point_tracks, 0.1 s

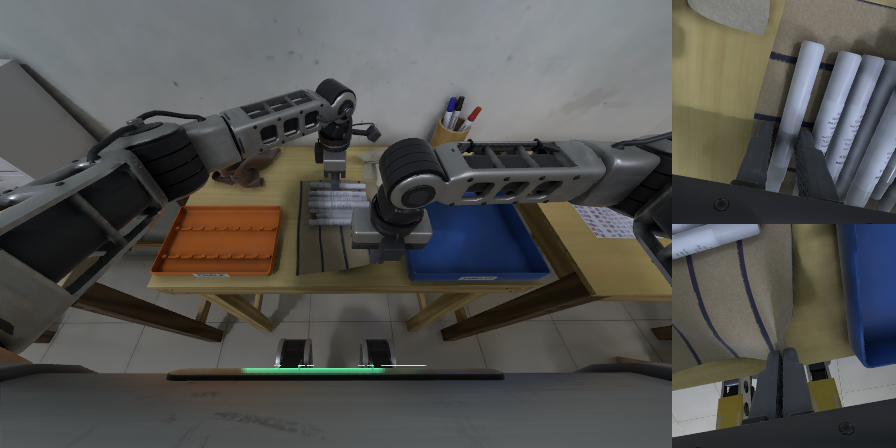R 78 62 422, -2 56 83, 100 1 2, 2. L -1 -106 581, 0 55 83, -2 83 -55, 22. Base. Head 0 56. Camera 440, 0 -56 -83
0: (391.1, 219.3, 0.323)
1: (370.7, 255.6, 0.422)
2: (382.4, 255.8, 0.423)
10: (334.2, 142.6, 0.481)
11: (334.3, 188.1, 0.569)
12: (334.7, 176.4, 0.592)
base: (0.000, 0.000, 0.000)
head: (-0.001, 0.980)

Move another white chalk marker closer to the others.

0: (391.1, 219.3, 0.323)
1: (370.4, 255.6, 0.422)
2: (382.7, 255.8, 0.422)
10: (334.1, 142.6, 0.481)
11: (334.3, 187.1, 0.571)
12: (334.6, 177.3, 0.590)
head: (-0.003, 0.978)
